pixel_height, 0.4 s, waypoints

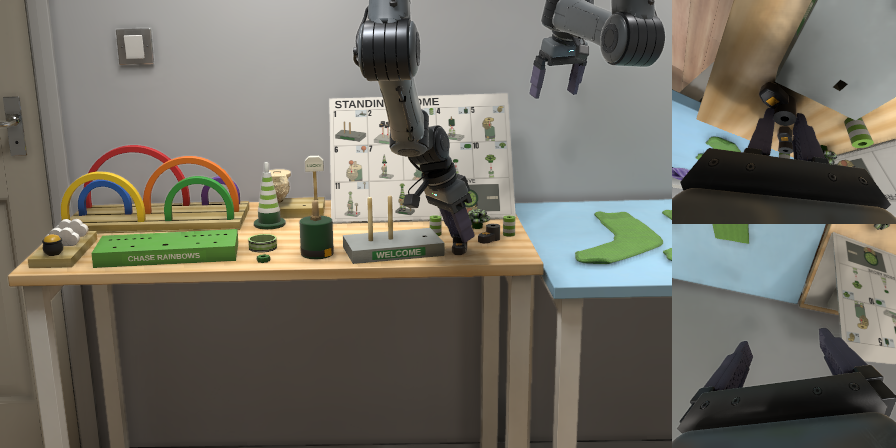R 496 341 2184, -12 95 28, -92 0 -38, 94. L 239 578 1854, 34 93 16, -46 1 89, 29. Base. Camera 614, -1 29 96, 100 3 0

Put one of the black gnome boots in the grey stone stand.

L459216070500497500492 B500500500
